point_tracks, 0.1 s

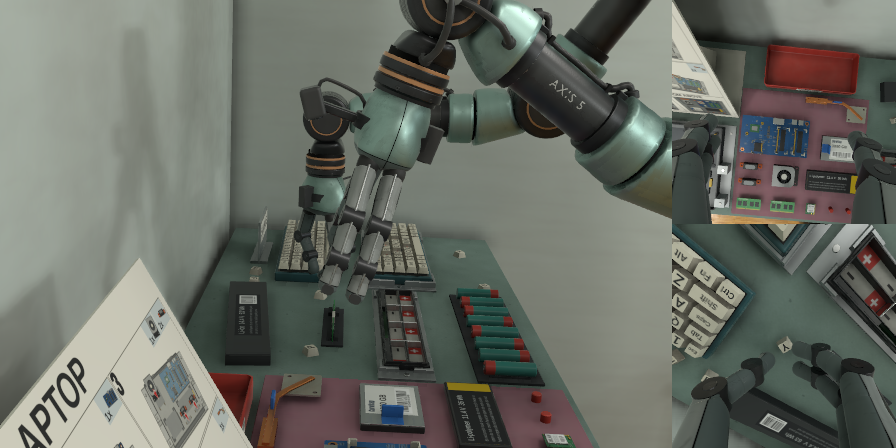R -23 67 1324, -4 97 26, 68 22 -70, 16, tips 0 -18 146, 12 16 146, -12 16 146. L 5 26 748, -36 91 23, -3 -26 97, 126, tips 0 75 145, 12 -74 147, -12 -74 147. Base. Camera 1255, 5 -97 -26
0: (323.3, 190.5, 1.293)
1: (312.6, 263.1, 1.336)
2: (328.3, 268.9, 1.311)
3: (0.000, -0.018, 0.146)
4: (0.012, 0.016, 0.146)
5: (-0.012, 0.016, 0.146)
10: (391.5, 125.4, 0.721)
11: (338.0, 230.9, 0.819)
12: (344.2, 279.6, 0.678)
13: (0.000, 0.075, 0.145)
14: (0.012, -0.074, 0.147)
15: (-0.012, -0.074, 0.147)
base: (0.000, 0.000, 0.000)

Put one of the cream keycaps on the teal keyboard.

0: (322.4, 203.0, 1.295)
1: (309.7, 275.4, 1.336)
2: (328.6, 280.6, 1.316)
3: (0.000, -0.017, 0.146)
10: (391.5, 125.3, 0.721)
11: (338.1, 230.9, 0.819)
12: (344.2, 279.5, 0.678)
